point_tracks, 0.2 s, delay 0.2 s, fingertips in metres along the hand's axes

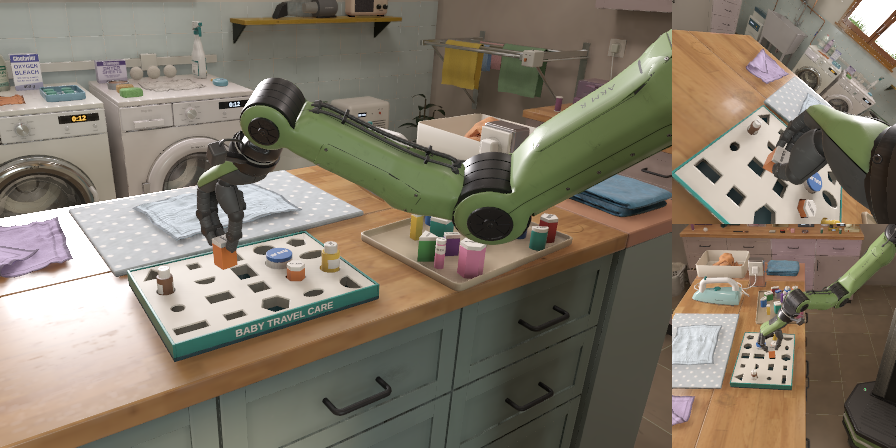R -161 21 836, -2 93 38, -68 -29 68, 21, tips 15 29 124, 24 65 125, 7 64 125, -10 43 56. Base. Camera 467, 2 -92 -39
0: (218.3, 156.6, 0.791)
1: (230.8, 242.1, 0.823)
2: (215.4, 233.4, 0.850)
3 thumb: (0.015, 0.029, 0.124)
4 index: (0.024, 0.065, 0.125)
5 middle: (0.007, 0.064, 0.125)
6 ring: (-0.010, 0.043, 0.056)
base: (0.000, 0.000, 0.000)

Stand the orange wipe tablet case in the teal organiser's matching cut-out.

0: (226.9, 155.5, 0.799)
1: (235.7, 238.8, 0.834)
2: (226.3, 233.1, 0.853)
3 thumb: (0.016, 0.040, 0.121)
4 index: (0.023, 0.059, 0.124)
5 middle: (0.006, 0.059, 0.123)
base: (0.000, 0.000, -0.001)
